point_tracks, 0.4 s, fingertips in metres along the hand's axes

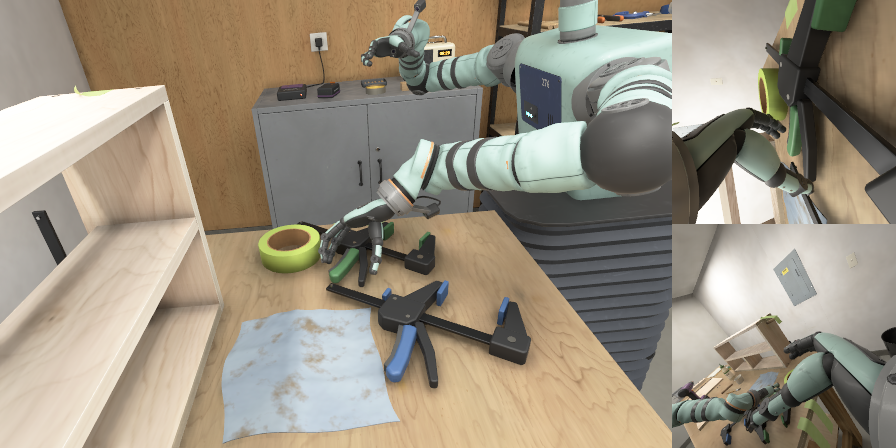R 118 -350 871, 17 63 -76, -98 14 -11, 81, tips 13 -10 103, 18 89 104, 3 90 105. L 24 64 695, -26 96 -14, 87 17 -46, 72, tips 12 3 104, 18 -81 105, 3 -82 105. Camera 422, -8 -87 -48
0: (377.1, 38.5, 0.962)
1: (414.7, 52.8, 0.876)
2: (368.0, 57.4, 0.865)
3 thumb: (0.013, -0.010, 0.103)
4 index: (0.018, 0.089, 0.104)
5 middle: (0.003, 0.090, 0.105)
10: (367.1, 193.5, 0.712)
11: (374.5, 267.7, 0.674)
12: (325.2, 255.8, 0.716)
13 thumb: (0.012, 0.003, 0.104)
14 index: (0.018, -0.081, 0.105)
15 middle: (0.003, -0.082, 0.105)

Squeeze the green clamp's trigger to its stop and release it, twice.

0: (377.1, 38.5, 0.962)
1: (414.6, 52.8, 0.877)
2: (367.9, 57.3, 0.866)
10: (367.4, 201.0, 0.719)
11: (369.2, 273.5, 0.686)
12: (330.9, 263.9, 0.719)
13 thumb: (0.012, -0.009, 0.104)
14 index: (0.018, -0.071, 0.105)
15 middle: (0.003, -0.072, 0.105)
